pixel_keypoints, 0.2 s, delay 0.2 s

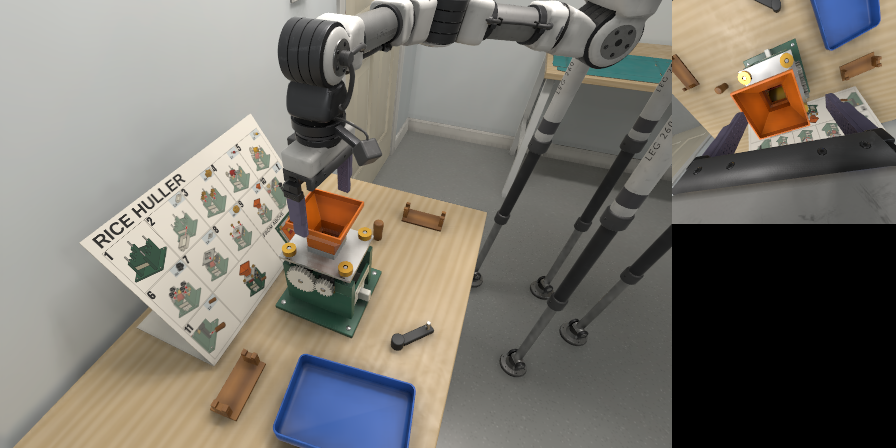R -19 -30 541, 2 72 70, -53 60 -60, 110. Base. Camera 614, -2 -72 -69

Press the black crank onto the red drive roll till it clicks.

R483368500 B489546475
